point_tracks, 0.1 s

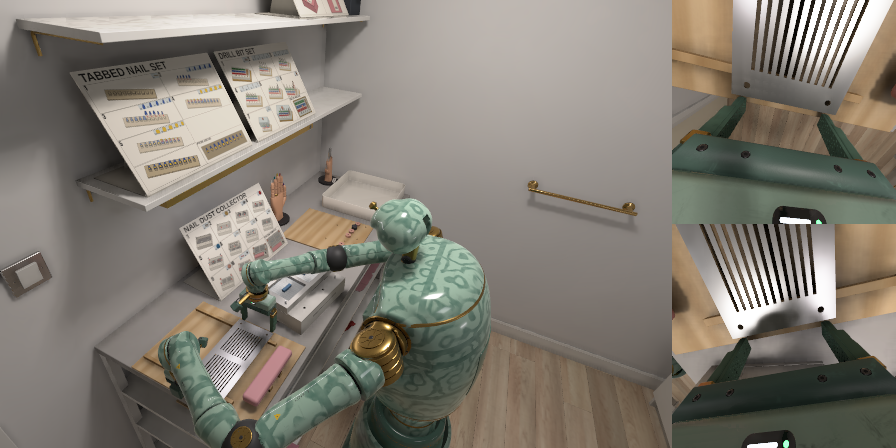R -259 327 1189, -8 85 52, -91 -28 31, 100. L -380 470 958, -5 82 57, 91 28 -31, 100. Base. Camera 971, 7 -83 -55
0: (256.5, 294.2, 1.126)
1: (273.0, 327.4, 1.171)
2: (242.8, 314.6, 1.207)
10: (185.5, 371.5, 0.890)
11: (211.7, 407.3, 0.939)
12: (176.5, 388.1, 0.977)
base: (0.000, 0.000, 0.000)

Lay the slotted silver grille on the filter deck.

0: (256.3, 294.5, 1.126)
1: (272.8, 327.8, 1.170)
2: (242.5, 314.8, 1.207)
10: (186.0, 371.1, 0.890)
11: (212.0, 406.8, 0.940)
12: (176.9, 387.6, 0.977)
